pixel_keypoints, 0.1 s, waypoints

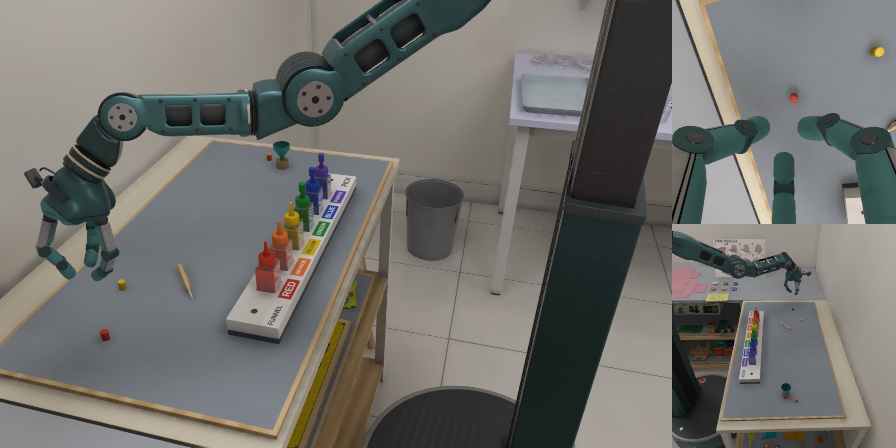R -380 64 927, -11 88 47, 83 -18 52, 28, tips 0 -22 153, 19 11 152, -20 12 153. Base. Camera 706, -1 -84 -54

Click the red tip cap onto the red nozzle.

R246469509238578510268569507t500501500i501500499m500500500 B500500500
